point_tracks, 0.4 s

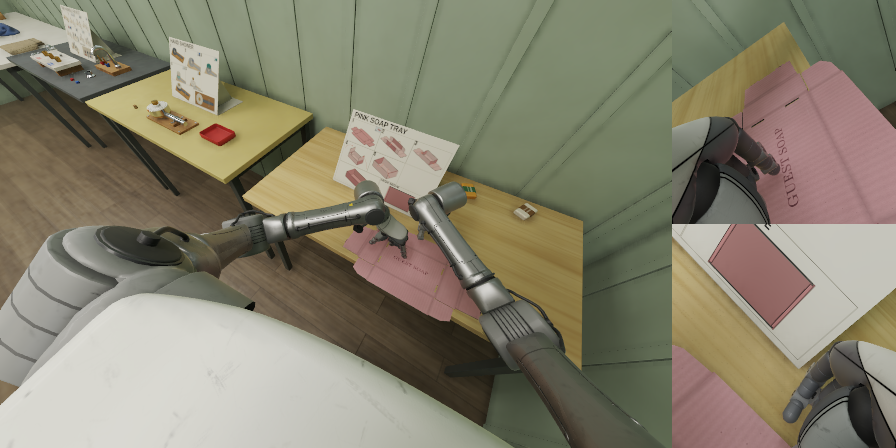R 306 35 823, -13 81 58, 37 -50 78, 18, tips 16 27 122, 18 75 124, 7 47 80, -11 43 72. L 180 88 773, -2 57 82, -92 -33 21, 73, tips 9 10 133, 16 -110 135, 7 -47 81, -11 -43 72. Base. Camera 1522, 0 -58 -81
0: (430.4, 204.6, 0.754)
1: (417.7, 235.3, 0.808)
2: (418.5, 229.7, 0.838)
3: (0.016, 0.027, 0.122)
4: (0.018, 0.075, 0.124)
5: (0.007, 0.047, 0.080)
6: (-0.011, 0.043, 0.072)
10: (395.6, 229.3, 0.674)
11: (374.3, 243.7, 0.782)
12: (400.3, 253.3, 0.763)
13: (0.009, 0.010, 0.133)
14: (0.016, -0.110, 0.135)
15: (0.007, -0.047, 0.081)
16: (-0.011, -0.043, 0.072)
base: (0.000, 0.000, 0.000)

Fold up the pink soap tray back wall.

0: (429.2, 206.2, 0.762)
1: (416.9, 236.6, 0.816)
2: (417.7, 231.0, 0.846)
4: (0.017, 0.075, 0.124)
6: (-0.011, 0.044, 0.072)
10: (394.9, 231.5, 0.683)
11: (373.9, 245.6, 0.790)
12: (399.7, 254.9, 0.771)
14: (0.016, -0.112, 0.135)
15: (0.006, -0.047, 0.081)
